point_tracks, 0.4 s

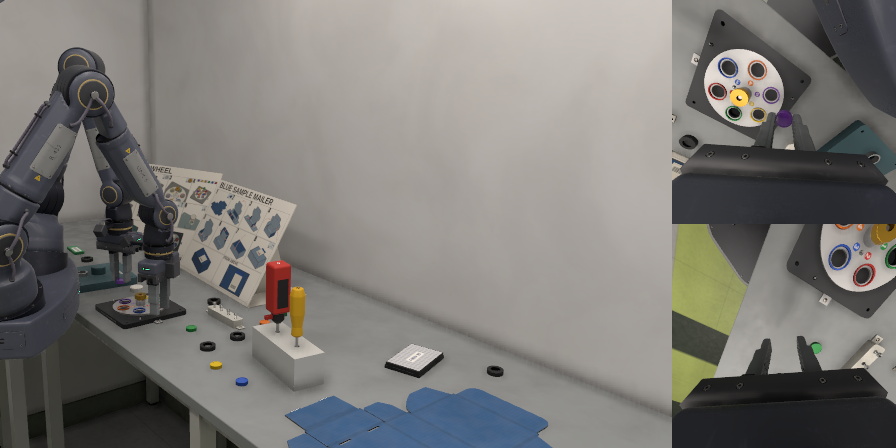R -408 191 1579, -5 97 23, 25 -21 94, 36. L -557 136 1768, -4 97 24, -95 -12 30, 24. Base. Camera 651, 4 -97 -24
0: (158.0, 255.6, 1.551)
1: (152.6, 309.4, 1.552)
2: (164.6, 301.4, 1.605)
10: (118.6, 230.8, 1.739)
11: (113.1, 274.3, 1.775)
12: (127.4, 276.7, 1.761)
base: (0.000, 0.000, 0.000)

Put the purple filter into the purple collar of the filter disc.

0: (158.0, 255.6, 1.551)
1: (152.6, 309.4, 1.552)
2: (164.6, 301.5, 1.605)
10: (121.3, 237.6, 1.714)
11: (116.8, 281.9, 1.748)
12: (129.4, 283.9, 1.737)
base: (0.000, 0.000, -0.001)
